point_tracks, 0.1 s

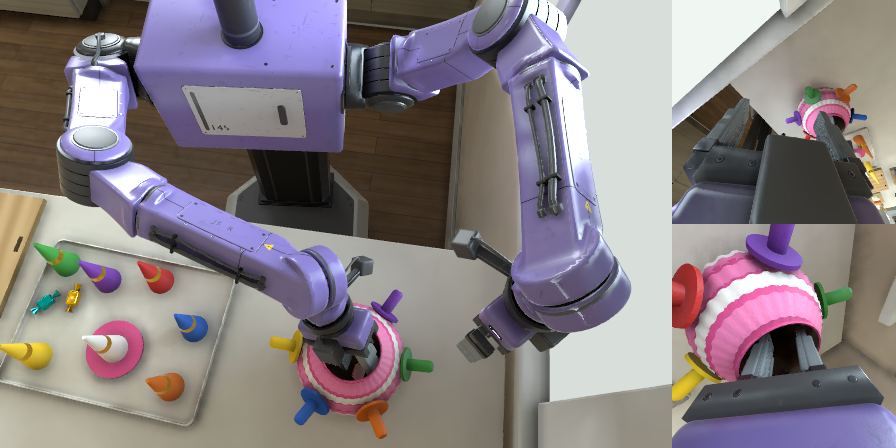R 33 208 773, 32 66 69, 88 8 -48, 34. L 202 124 632, 1 38 93, -80 56 -22, 94. Base. Camera 927, -1 -38 -93
0: (331.6, 318.3, 0.691)
1: (341.4, 356.5, 0.786)
2: (373.1, 363.8, 0.761)
10: (532.3, 300.4, 0.520)
11: (464.4, 351.8, 0.619)
12: (531.6, 296.2, 0.644)
base: (0.000, 0.000, 0.000)

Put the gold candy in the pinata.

0: (331.3, 317.6, 0.690)
1: (341.2, 356.2, 0.785)
2: (373.0, 363.5, 0.760)
10: (532.1, 300.0, 0.520)
11: (464.2, 351.4, 0.619)
12: (531.5, 295.9, 0.644)
